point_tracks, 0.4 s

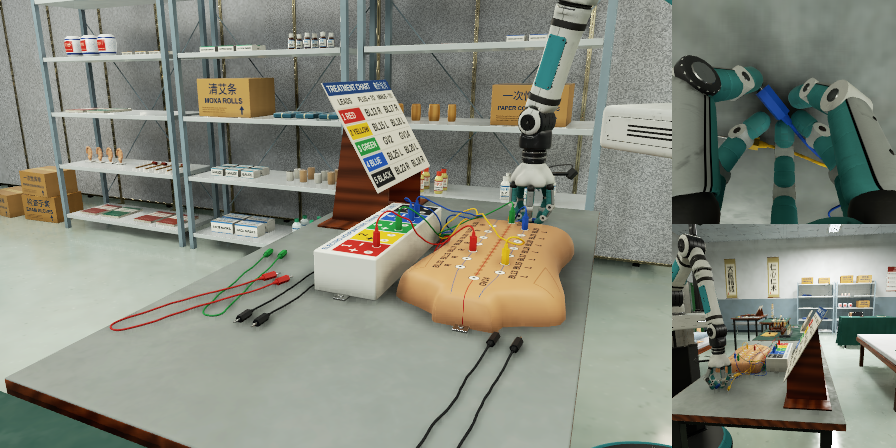R 506 -14 1422, 3 96 28, -85 17 -50, 30, tips 0 -41 146, 20 -7 147, 8 13 148, -7 11 146, -20 -7 147. Base. Camera 395, -1 -96 -27
0: (531.8, 172.3, 1.388)
1: (534.7, 215.9, 1.435)
2: (521.9, 219.1, 1.409)
3: (0.000, -0.041, 0.146)
4: (0.020, -0.007, 0.147)
5: (0.008, 0.013, 0.148)
6: (-0.007, 0.011, 0.146)
7: (-0.020, -0.007, 0.147)
base: (0.000, 0.000, 0.000)

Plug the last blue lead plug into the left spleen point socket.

0: (532.6, 166.6, 1.384)
1: (535.5, 210.6, 1.430)
2: (522.6, 213.7, 1.405)
5: (0.008, 0.012, 0.147)
6: (-0.008, 0.011, 0.146)
